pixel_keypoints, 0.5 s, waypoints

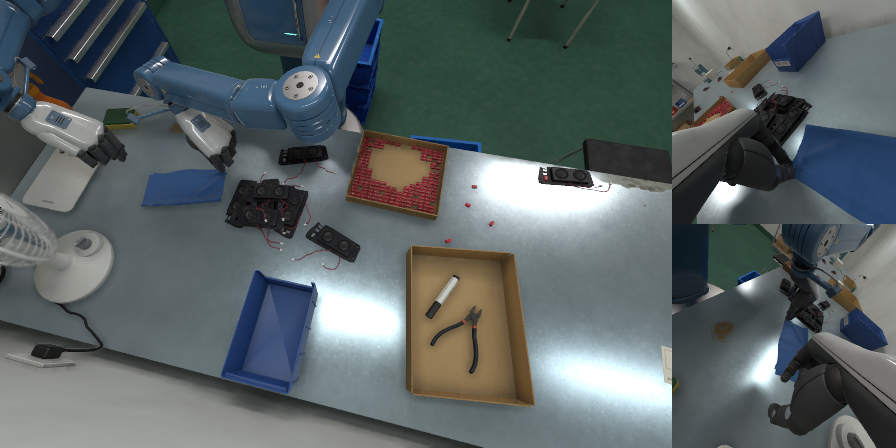R -666 -205 891, -11 35 93, 98 22 3, 26, tips 21 33 177, 21 100 178, 9 61 105, -14 57 94, -30 56 85. L -359 -178 944, -2 41 91, -80 -56 23, 0, tips 22 -58 178, 24 -73 179, 9 -62 94, -13 -57 84, -30 -57 76. Camera 830, -2 -38 -93

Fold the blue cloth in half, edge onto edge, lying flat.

R245354499266391499281396499t500500500i500500500m500500500l500500500 L368357459379394466385405460t499517499i497480500m500500511r500500509l500501509
